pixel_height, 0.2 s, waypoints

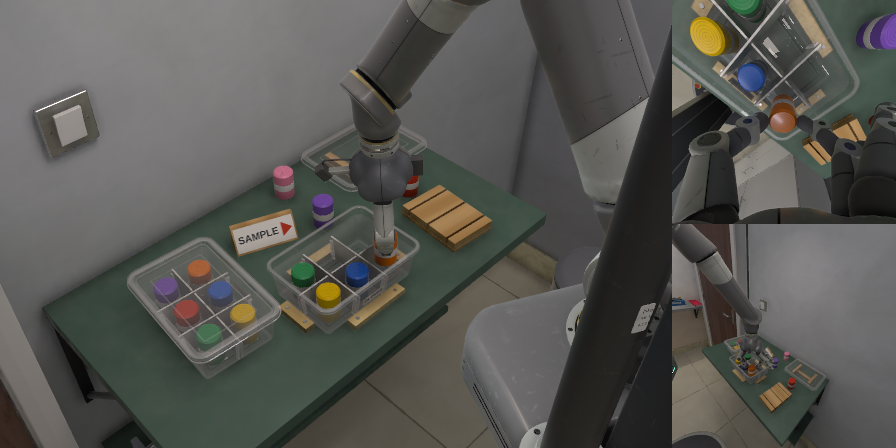R 67 822 896, 8 100 2, 3 -2 100, 37, tips 0 -33 175, 30 119 162, 0 27 178, -30 114 165. Base. Camera 930, -1 67 74, 100 2 0

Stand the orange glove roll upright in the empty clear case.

R384239087501500501485t500501500i500501499m500497499r500501499 B501500500
